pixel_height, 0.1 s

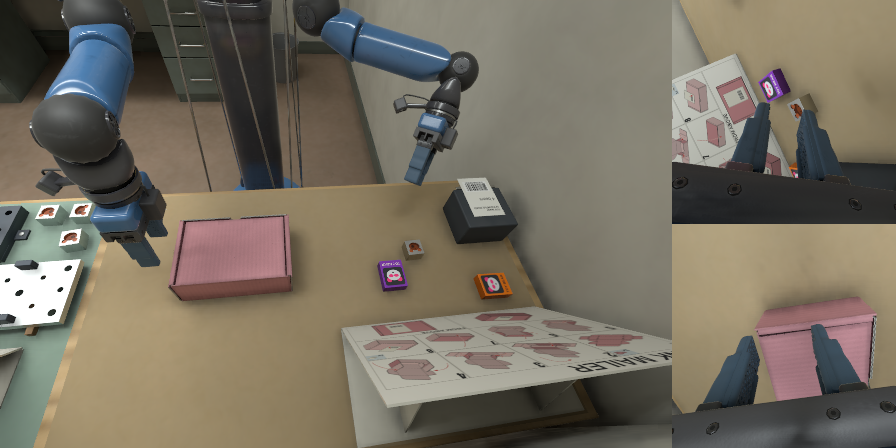R -269 480 266, 2 99 -10, -13 10 99, 51. L 208 484 457, -29 69 -66, 50 70 51, 28. Base. Camera 623, 7 83 56, 100 -8 0

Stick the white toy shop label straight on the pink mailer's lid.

R153244142500500500500 L430169136499480508500 B500500500
